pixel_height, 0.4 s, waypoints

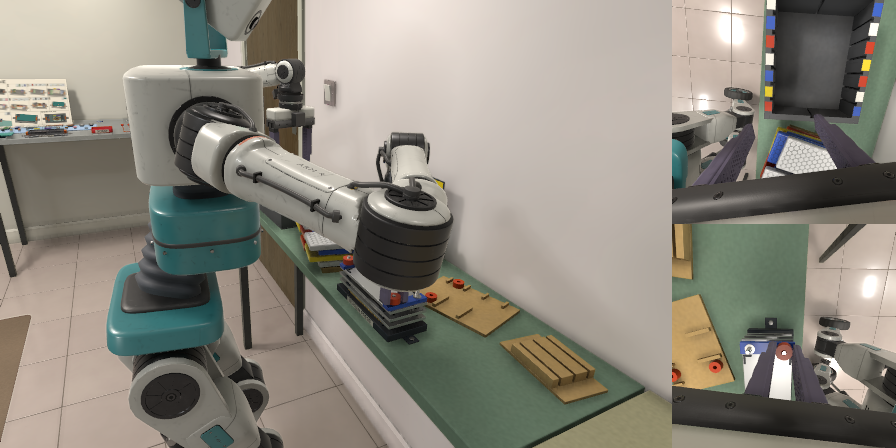R 114 412 695, 0 100 0, -95 0 -32, 24. L -118 323 1230, 0 100 0, 77 0 64, 91. Base. Camera 500, 1 37 93, 100 -2 0

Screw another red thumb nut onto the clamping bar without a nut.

R393294086500503500515 L291167176500500500500 B500500500
